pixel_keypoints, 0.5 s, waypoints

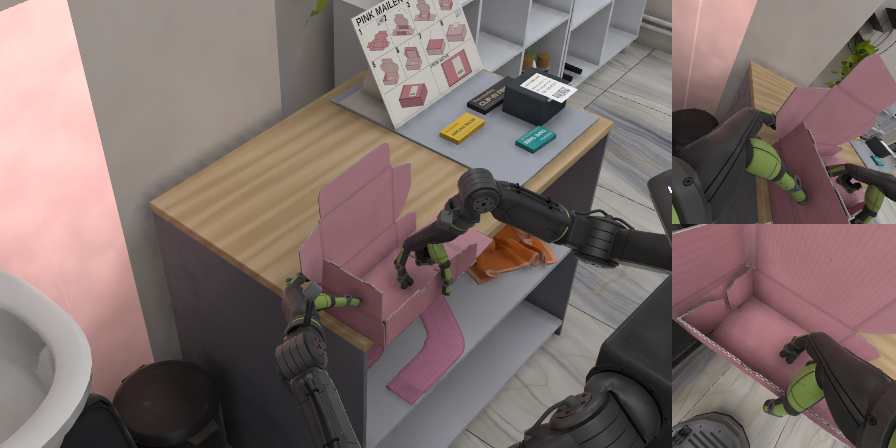R 168 115 1610, 5 95 32, -84 -14 53, 68, tips 16 0 124, 24 85 125, 8 80 122, -10 40 62, -22 39 57. L -10 114 1507, 63 -22 75, 76 36 -53, 96, tips 15 16 120, 24 -101 126, 6 -107 126, -10 -40 66, -21 -39 60. Base. Camera 1175, -1 -75 -66

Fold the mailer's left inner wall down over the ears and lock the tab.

R584508506603600508572592502t500519500i500494500m499498502r500500498l500500499 L458624528530609514486572520t500500500i500499499m500500500r500500499l501500500
